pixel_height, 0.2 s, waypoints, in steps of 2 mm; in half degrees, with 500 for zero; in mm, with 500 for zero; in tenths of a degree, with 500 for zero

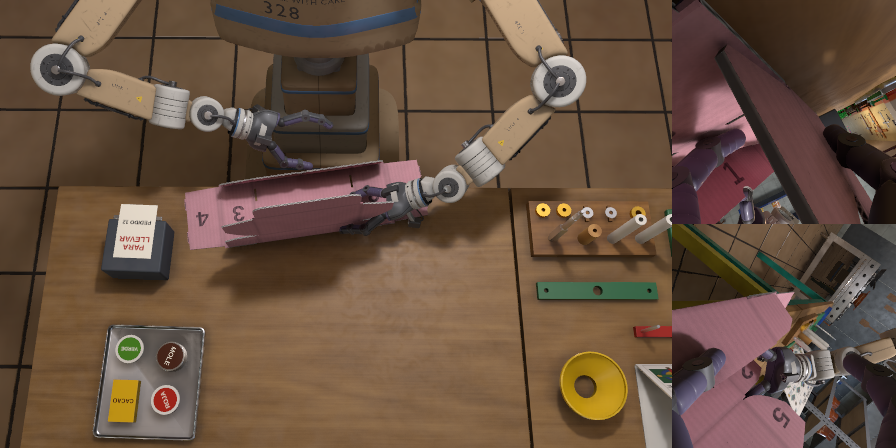R -37 1203 559, 91 39 -11, 39 -77 50, 93, tips 0 -55 146, 0 55 146. L 30 1273 429, -87 48 -12, -9 -40 -91, 61, tips 0 39 146, 0 -38 146. Base. Camera 2103, 0 95 31, 100 0 0

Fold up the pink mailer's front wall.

R319161446513507508502t500498500i500500501 L348215407499500497523t500497500i500473500 B500501500
